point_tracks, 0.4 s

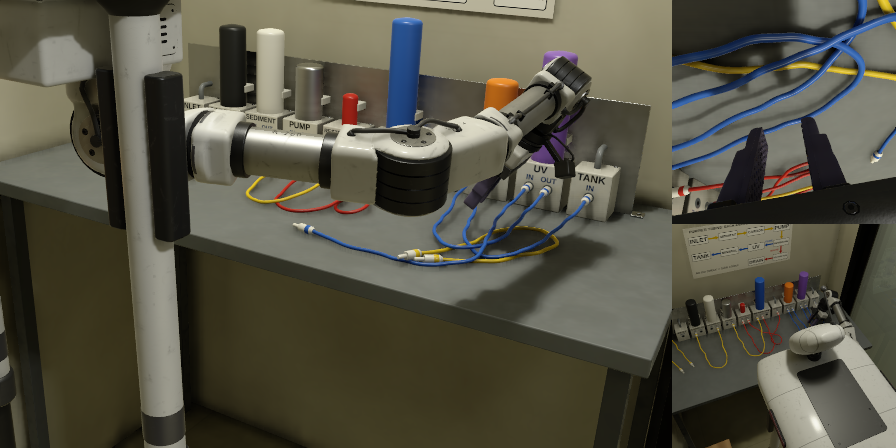R 226 -44 1278, -46 71 53, -49 29 -82, 30. Base. Camera 479, 4 -93 -36
0: (520.0, 138.5, 1.215)
1: (481.3, 191.8, 1.299)
2: (470.7, 200.0, 1.258)
base: (0.000, 0.000, 0.000)

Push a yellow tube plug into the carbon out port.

0: (498.5, 139.1, 1.202)
1: (450.0, 198.7, 1.257)
2: (457.1, 209.4, 1.210)
